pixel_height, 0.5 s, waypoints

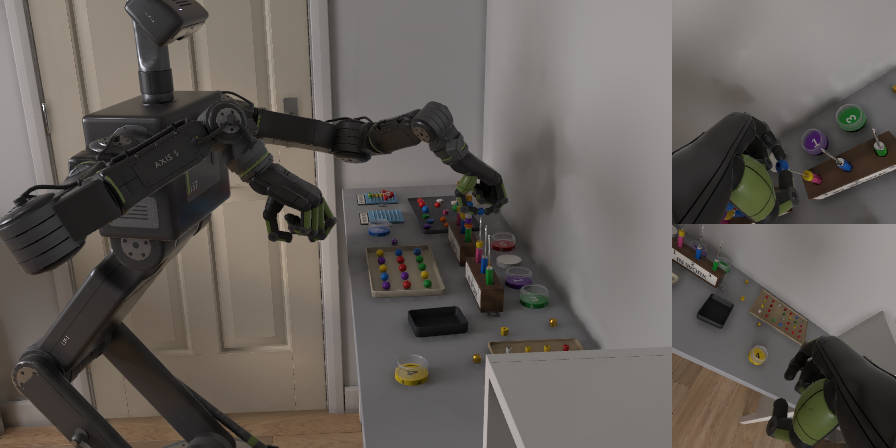R -72 421 1094, 1 100 1, 100 0 -9, 13, tips 17 27 106, 18 67 107, 7 44 74, -10 40 66, -21 39 60. L 277 507 1442, -3 100 2, -99 -2 -11, 4, tips 17 -32 106, 18 -60 108, 6 -43 71, -10 -41 63, -21 -39 57. Base. Camera 660, -1 34 94, 100 4 0

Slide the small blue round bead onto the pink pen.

R300244238500500500501t500499500i500500500m500500500r500501500l500500500 L480219143500500500499t500500500i500501499m500500500r500500500l500500500 B500500500
